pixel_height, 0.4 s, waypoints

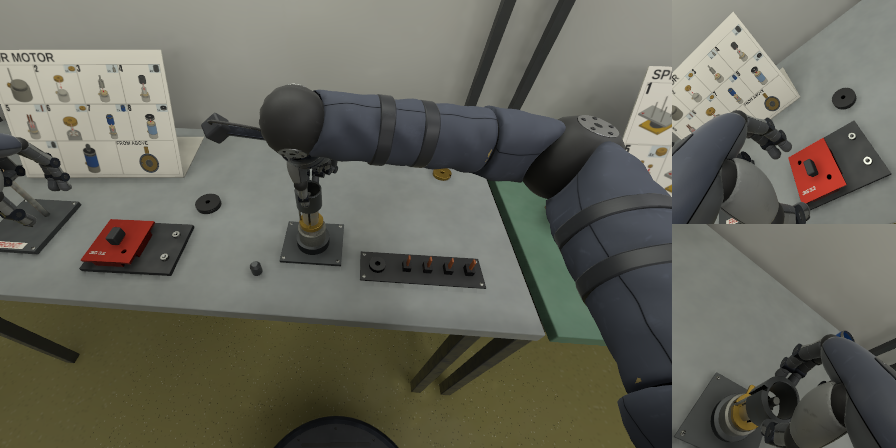R -50 364 388, -1 100 0, 10 0 99, 42, tips 15 18 124, 23 76 125, 6 75 125, -10 43 56, -22 42 51. L -432 307 306, 1 100 0, 1 0 -100, 56, tips 15 -11 124, 24 -82 126, 7 -82 125, -10 -41 66, -21 -39 59. Base. Head 0 50. Camera 529, 0 76 64, 100 0 0

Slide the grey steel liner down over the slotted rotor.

R308196145500498500486t502517496i499491499m500492499r500500500l500500500 L041199222500500500500t500500500i500500500m500500500r500500499l500500500 B500500500
